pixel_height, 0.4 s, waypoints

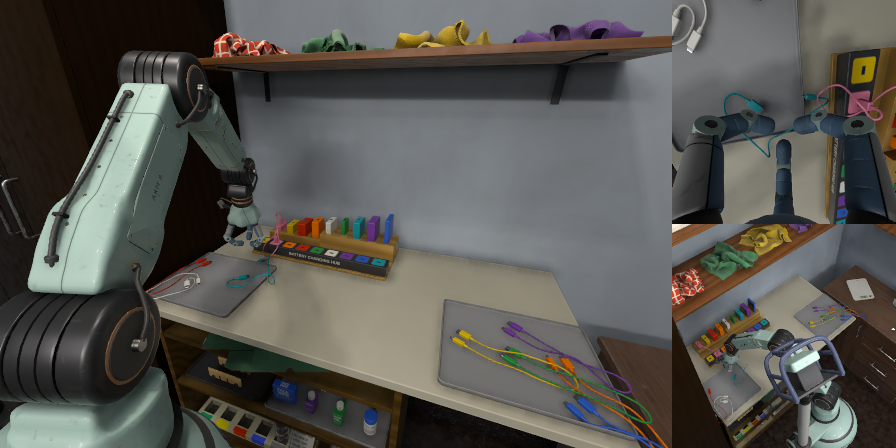R -281 439 860, -7 98 19, 84 -5 54, 23, tips 0 -20 132, 17 10 133, -17 10 133. Base. Camera 551, 0 40 92, 100 0 0

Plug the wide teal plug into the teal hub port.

R238261068479466490500t500499500i501500500m499500500 B500500500
